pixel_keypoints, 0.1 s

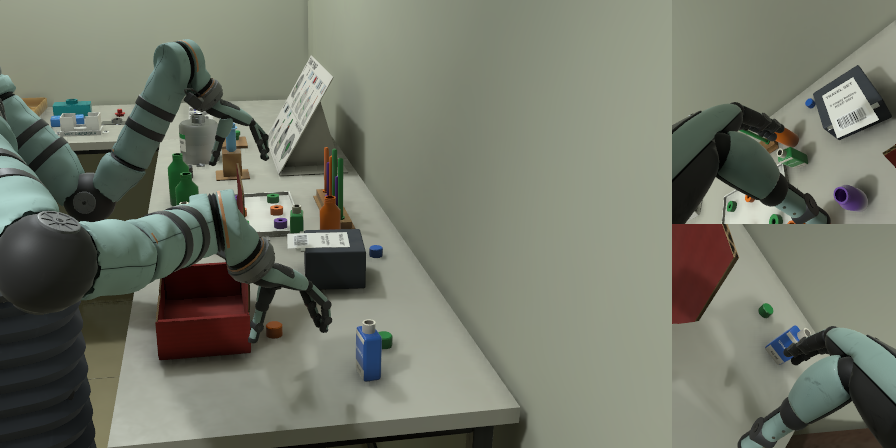R -67 146 1087, 0 94 34, 91 -14 39, 81, tips 13 -10 103, 18 89 104, 3 90 105. L -179 -122 1446, 0 94 34, -91 14 -39, 81, tips 13 10 103, 18 -89 104, 3 -90 105. Base. Camera 1383, 0 -94 -34

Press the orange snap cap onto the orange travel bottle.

R449535500 L400303500m500501500
